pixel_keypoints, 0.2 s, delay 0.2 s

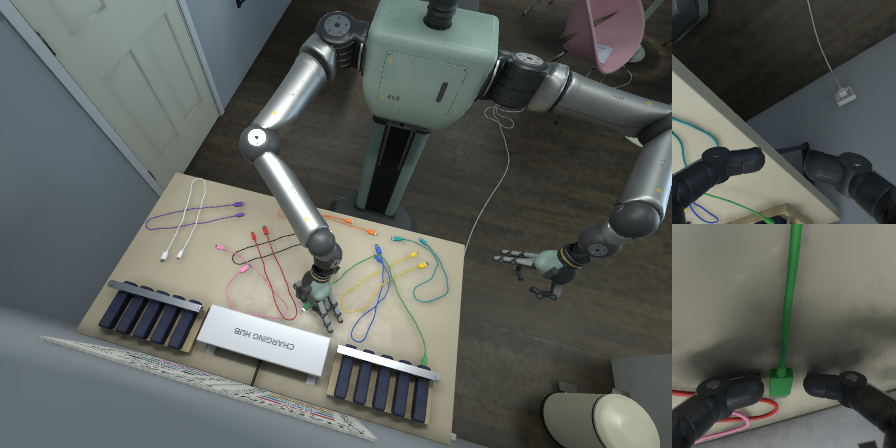R -83 252 950, -27 74 62, 78 54 -31, 25, tips 0 -22 129, 23 102 129, 0 20 131, -23 100 132. L 536 173 873, -25 58 78, 58 73 -36, 25, tips 0 23 129, 23 -103 129, 0 -20 131, -23 -103 129. Base. Camera 966, 5 -46 -89

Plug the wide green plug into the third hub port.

R481584501468614499477625502t500505500i500500500m500495500r500504497 L720559500693600498679578502t500500500i500500500m500500500r500500500 B500500500
